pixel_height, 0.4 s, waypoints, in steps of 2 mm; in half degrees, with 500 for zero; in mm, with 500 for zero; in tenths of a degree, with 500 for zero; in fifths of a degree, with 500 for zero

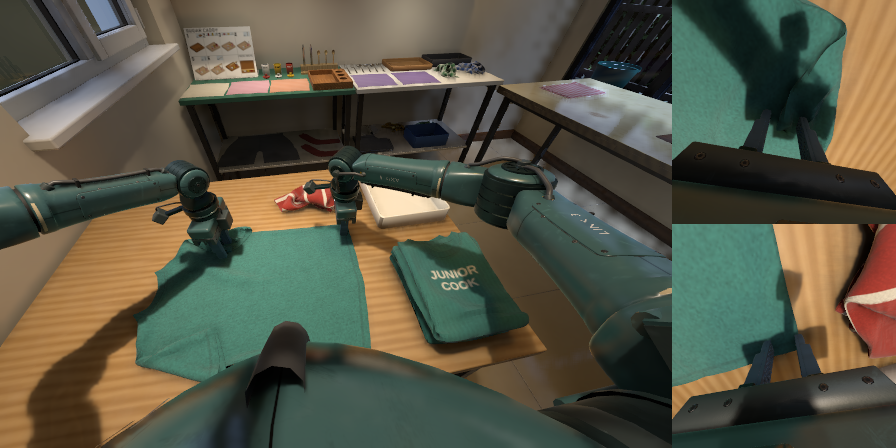R 19 491 465, -1 100 7, -10 -7 99, 31. L -286 483 385, 1 100 0, -6 0 100, 37. Base. Head -10 46. Camera 1310, 0 72 69, 100 0 0

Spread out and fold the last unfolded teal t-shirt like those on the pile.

R342227405500500500497 L224248408500500500500 B500500500
